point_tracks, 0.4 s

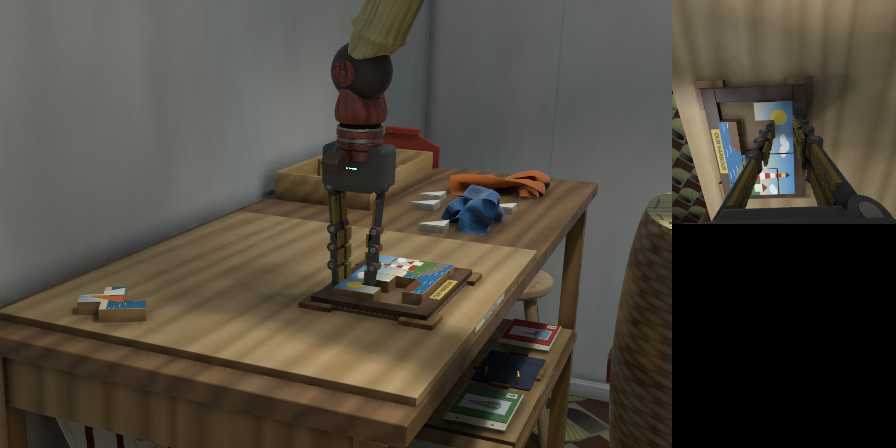R 28 65 1260, -2 97 26, -92 -12 38, 30. Base. Camera 1226, 2 -97 -25
0: (357.4, 185.7, 1.229)
1: (371.3, 271.7, 1.251)
2: (338.7, 266.7, 1.270)
base: (0.000, 0.000, 0.000)

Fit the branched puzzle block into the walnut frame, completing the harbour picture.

0: (357.1, 184.3, 1.229)
1: (375.6, 271.0, 1.248)
2: (334.1, 264.7, 1.272)
